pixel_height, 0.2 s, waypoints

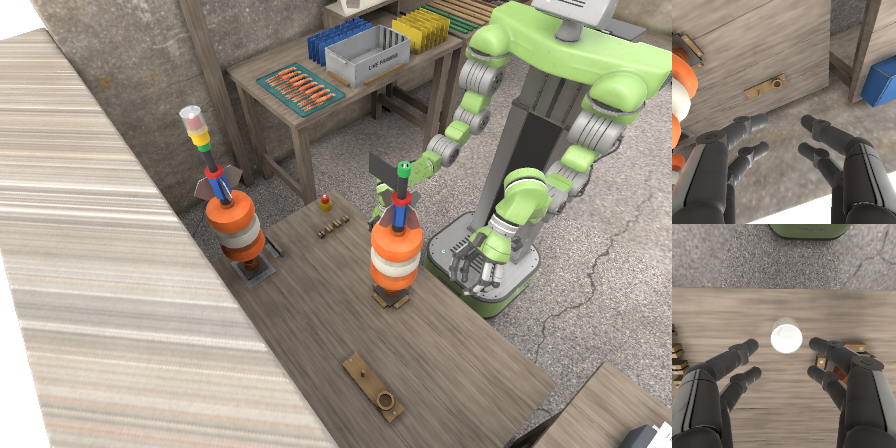R 114 1121 855, -3 100 -5, 65 -2 -76, 56, tips 18 -36 147, 18 36 146, -18 36 146, -18 -36 146. L 264 805 467, -40 83 -39, 32 -28 -91, 35, tips 18 26 147, 18 -25 147, -18 -25 146, -18 25 146. Base. Camera 1235, -4 77 64, 100 6 0

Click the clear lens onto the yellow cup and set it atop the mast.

R384242077505504497501t500500500i500500500m500500500r500500500 L465283429500500500499i500500500m500500500r500500500 B500500500
